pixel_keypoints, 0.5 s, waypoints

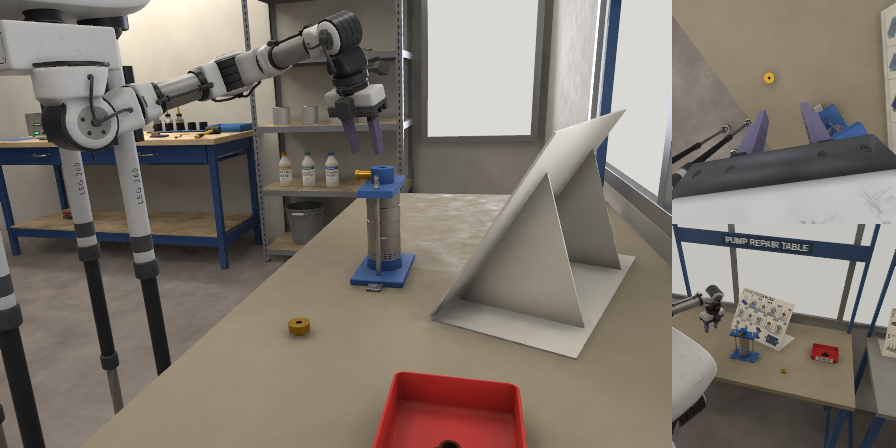R 61 -154 1000, 25 84 48, 78 12 -61, 46. Base. Camera 322, -5 -96 -26

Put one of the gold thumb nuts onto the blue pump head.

R536356606521440563550436613 B499500500
